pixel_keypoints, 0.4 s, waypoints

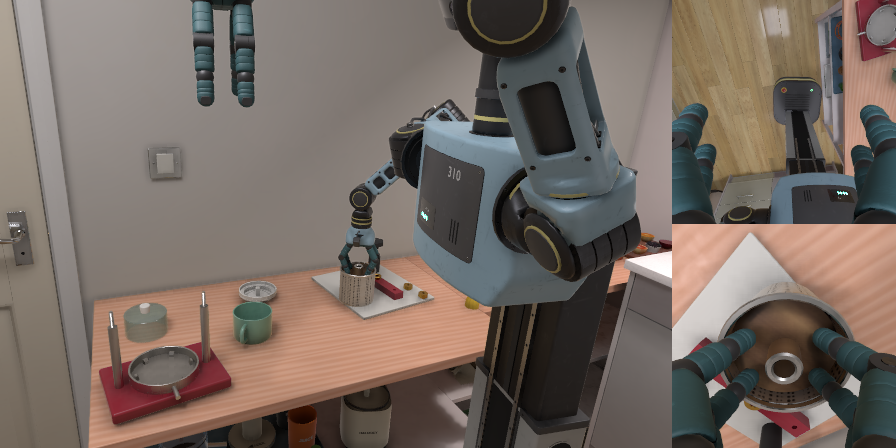R 67 132 1427, -4 95 32, -98 -10 16, 42, tips 19 -29 131, 19 30 131, -19 29 131, -19 -29 131. L -119 -144 512, -5 95 32, -24 -32 91, 112, tips 19 66 131, 19 -66 131, -19 -66 131, -19 66 131. Base. Camera 1490, 5 -95 -32

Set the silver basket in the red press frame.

R524504498534563498510559499t500499500i500501500m500501500r500499500 L384123501386290501390302501 B500500500
